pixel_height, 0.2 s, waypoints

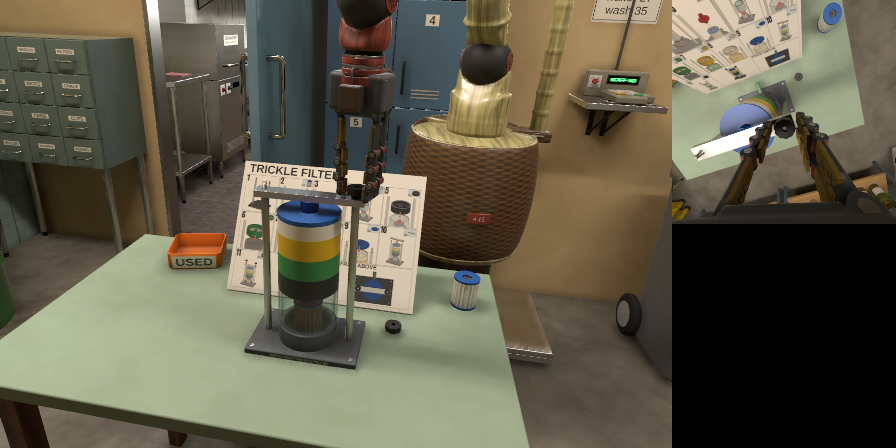R 42 246 736, 0 100 1, 88 0 -47, 40. Camera 572, 1 40 92, 100 -4 0

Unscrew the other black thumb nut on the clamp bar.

R355184326500551501500
